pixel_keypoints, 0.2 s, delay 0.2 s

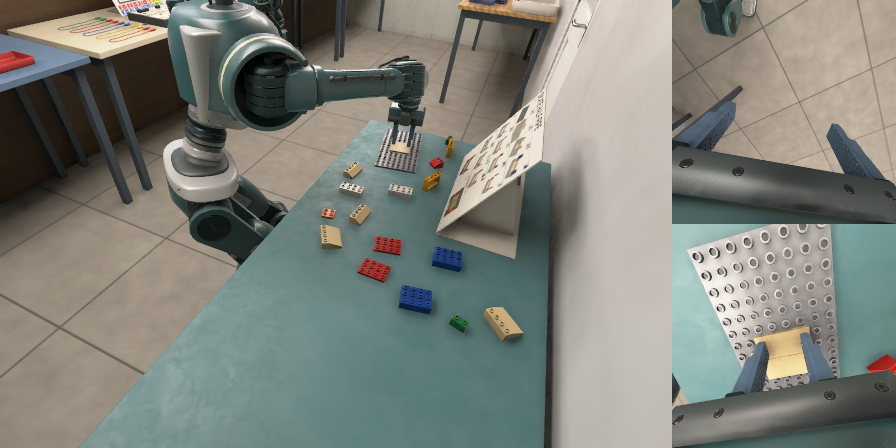R 219 -275 1252, -5 75 66, 97 20 -16, 39. L -218 -582 1370, -5 75 66, -43 -61 66, 110. Base. Camera 632, 5 -75 -66

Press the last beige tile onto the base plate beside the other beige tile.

R570325500555374500573378500 L438208501434253501446270501 B500500500
